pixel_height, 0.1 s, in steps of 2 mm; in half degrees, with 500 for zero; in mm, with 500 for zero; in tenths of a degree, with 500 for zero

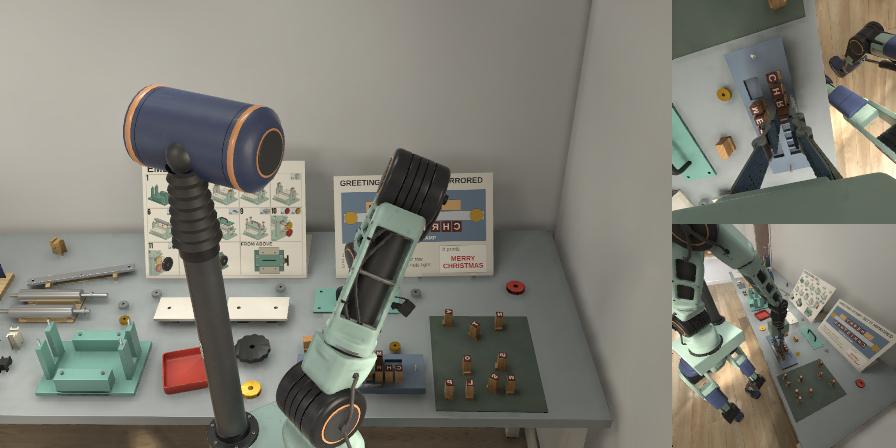R 22 1143 1119, 0 100 0, -5 0 -100, 17. Base. Camera 2015, -2 58 82, 100 4 0

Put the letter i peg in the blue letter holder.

R368360435500500500492 B500500500
